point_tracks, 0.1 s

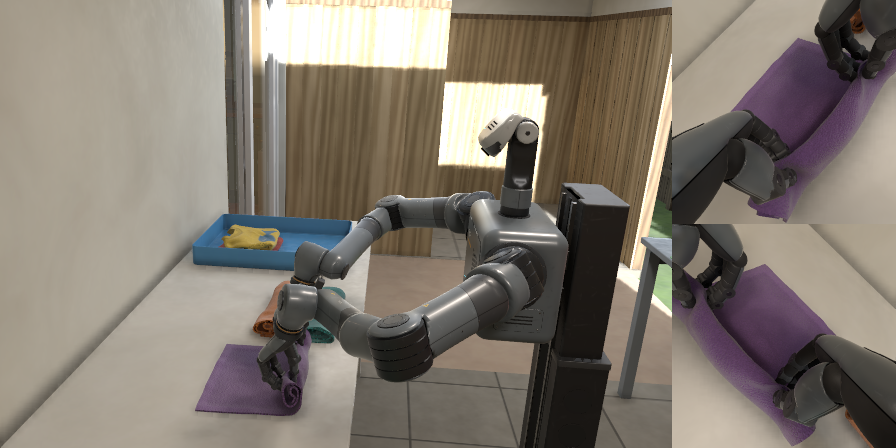R -96 302 1501, 32 91 25, -93 35 -9, 0, tips 19 43 121, 25 60 125, 6 60 125, -13 53 121. L -107 355 1340, 32 91 25, 88 -20 -43, 5, tips 19 -40 122, 25 -61 125, 6 -61 125, -13 -54 121. Base. Camera 1605, 3 -95 -30
0: (281.6, 299.6, 1.471)
1: (301.2, 339.4, 1.502)
2: (293.8, 342.3, 1.500)
3: (0.019, 0.043, 0.121)
4: (0.025, 0.060, 0.125)
5: (0.006, 0.060, 0.125)
6: (-0.013, 0.053, 0.121)
10: (269.7, 332.6, 1.309)
11: (292.8, 377.4, 1.335)
12: (283.7, 378.3, 1.345)
13: (0.019, -0.040, 0.122)
14: (0.025, -0.061, 0.125)
15: (0.006, -0.061, 0.125)
16: (-0.013, -0.054, 0.121)
base: (0.000, 0.000, 0.000)

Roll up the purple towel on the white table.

0: (271.5, 301.7, 1.476)
1: (296.2, 339.4, 1.503)
2: (289.2, 343.0, 1.502)
3: (0.022, 0.069, 0.108)
4: (0.023, 0.040, 0.116)
5: (0.006, 0.048, 0.119)
10: (258.0, 335.0, 1.314)
11: (285.9, 377.5, 1.336)
12: (279.0, 379.1, 1.345)
13: (0.021, -0.068, 0.108)
14: (0.023, -0.040, 0.116)
15: (0.006, -0.050, 0.120)
